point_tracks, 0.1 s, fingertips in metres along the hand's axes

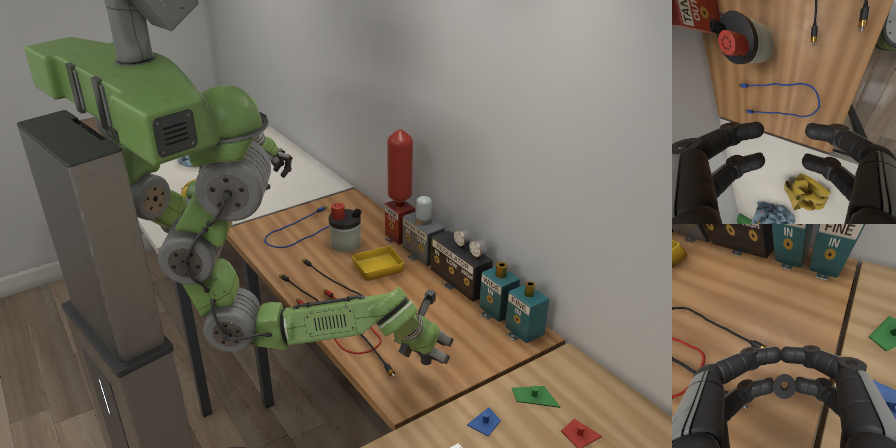R 208 267 1456, 41 41 82, 80 27 -53, 0, tips 18 -9 130, 18 4 130, -18 18 131, -18 -18 131. L -177 -124 1880, 24 63 74, -76 60 -26, 40, tips 18 28 131, 18 -28 131, -18 -28 131, -18 28 131. Base. Camera 1061, -5 -86 -51
0: (413.1, 330.0, 1.358)
1: (426.2, 343.7, 1.461)
2: (434.2, 347.1, 1.451)
3 thumb: (0.018, -0.009, 0.130)
4 index: (0.018, 0.004, 0.130)
5 middle: (-0.018, 0.018, 0.131)
6 ring: (-0.018, -0.018, 0.131)
10: (258.1, 148.8, 1.791)
11: (263.8, 185.2, 1.873)
12: (280.3, 172.8, 1.888)
13 thumb: (0.018, 0.028, 0.131)
14 index: (0.018, -0.028, 0.131)
15 middle: (-0.018, -0.028, 0.131)
16 ring: (-0.018, 0.028, 0.131)
base: (0.000, 0.000, 0.000)

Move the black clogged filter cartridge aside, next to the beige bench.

0: (413.3, 345.3, 1.333)
1: (426.7, 358.7, 1.436)
2: (434.9, 362.2, 1.425)
3 thumb: (0.018, -0.007, 0.129)
4 index: (0.018, 0.002, 0.129)
5 middle: (-0.018, 0.015, 0.130)
6 ring: (-0.018, -0.014, 0.129)
10: (258.1, 148.8, 1.791)
11: (263.7, 185.2, 1.873)
12: (280.4, 172.7, 1.888)
